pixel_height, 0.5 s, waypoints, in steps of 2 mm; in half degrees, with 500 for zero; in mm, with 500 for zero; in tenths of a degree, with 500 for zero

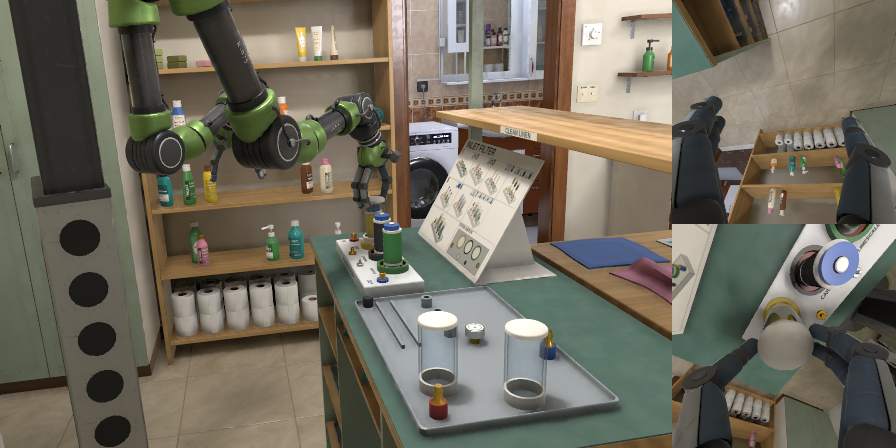R 77 334 1443, -3 100 -5, -66 -5 -75, 53, tips 0 -35 145, 12 35 147, -12 35 147. L -299 294 1683, 10 98 17, -98 7 19, 126, tips 0 75 145, 12 -74 147, -12 -74 147. Base. Camera 1345, -1 26 97, 100 5 0

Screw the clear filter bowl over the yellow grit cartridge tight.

R373200505500611500483t500510498i500494499m500492499 L236174526501500500500 B500500500
